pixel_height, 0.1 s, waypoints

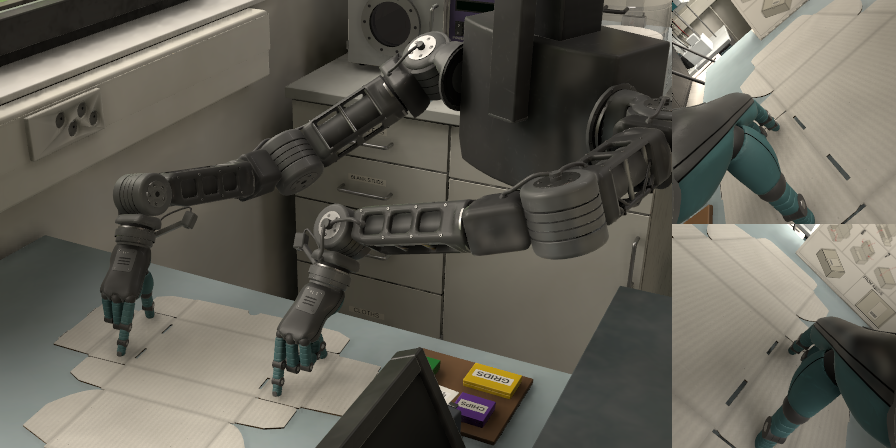R -334 846 1362, 0 100 0, -23 0 -97, 71, tips 14 -11 123, 15 107 123, 6 44 74, -10 40 66. L -62 847 1244, 0 100 0, 55 0 84, 73, tips 15 13 123, 15 -107 123, 6 -44 74, -10 -40 66. Base. Camera 859, 0 43 90, 100 1 0

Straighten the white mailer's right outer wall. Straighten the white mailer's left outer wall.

R156319003501505499501t501499500i500498501m500500500r500500500 L308364008501512500499t500499500i501501501m500500500r500501500 B500500500
